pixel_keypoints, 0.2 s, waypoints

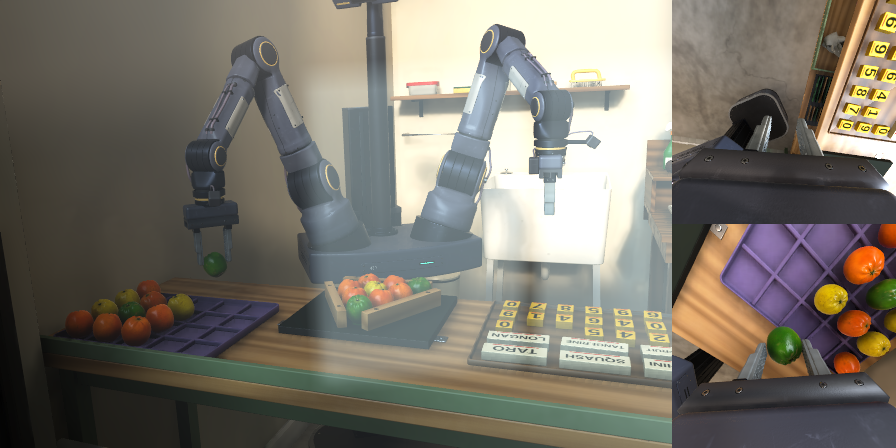R -268 74 1355, 4 98 20, -92 12 -39, 50. L 476 -36 1368, 5 98 20, -30 21 -93, 36. Base. Camera 443, -5 -98 -20

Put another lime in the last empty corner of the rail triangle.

R401464495419540495392548495 L712394500 B500500500
